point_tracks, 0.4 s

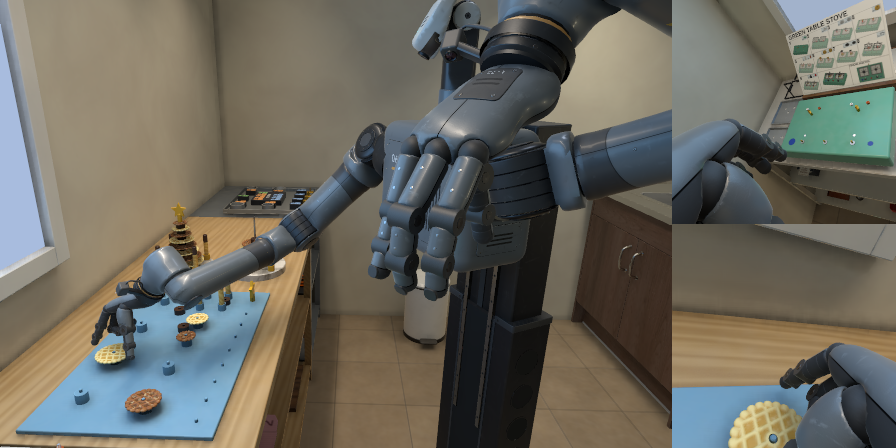R -478 262 975, -17 99 2, -83 -15 54, 67, tips 17 -10 123, 29 102 125, 6 44 75, -13 40 66. L 83 17 346, -1 95 30, 73 -20 66, 96, tips 17 13 122, 29 -106 123, 6 -107 125, -18 -107 121. Base. Camera 596, 1 -95 -30
0: (122.8, 289.9, 0.973)
1: (125.5, 350.7, 0.952)
2: (102.7, 338.6, 0.999)
3: (0.017, -0.010, 0.123)
4: (0.029, 0.102, 0.125)
5: (0.006, 0.044, 0.075)
6: (-0.013, 0.040, 0.066)
10: (456.4, 80.6, 0.310)
11: (481.4, 228.8, 0.385)
12: (394.2, 264.3, 0.308)
13: (0.017, 0.013, 0.122)
14: (0.029, -0.106, 0.123)
15: (0.006, -0.107, 0.125)
16: (-0.018, -0.107, 0.121)
base: (0.000, 0.000, 0.000)

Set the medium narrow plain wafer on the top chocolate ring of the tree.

0: (124.5, 292.4, 0.978)
1: (125.0, 351.6, 0.962)
2: (106.7, 342.2, 0.998)
3: (0.017, 0.004, 0.124)
4: (0.028, 0.090, 0.125)
6: (-0.013, 0.040, 0.067)
10: (456.3, 81.0, 0.310)
11: (481.4, 229.1, 0.384)
12: (394.0, 264.8, 0.308)
